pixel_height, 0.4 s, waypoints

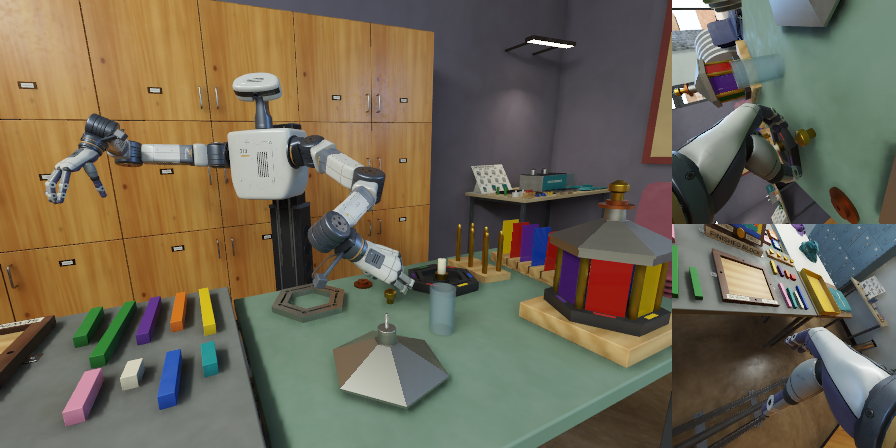R -734 86 905, 0 100 0, -36 0 -93, 96, tips 15 -12 123, 21 106 124, 4 106 125, -13 107 122, -28 104 102. L 121 309 739, 32 61 72, -83 -19 53, 65, tips 15 -6 125, 23 -86 125, 6 -87 125, -10 -40 66, -21 -39 60. Base. Camera 368, -1 21 98, 100 4 0

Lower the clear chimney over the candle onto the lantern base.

R081195283 L400260124479506513501t500501500i500500500m500499500r500500501l500500500 B500500500
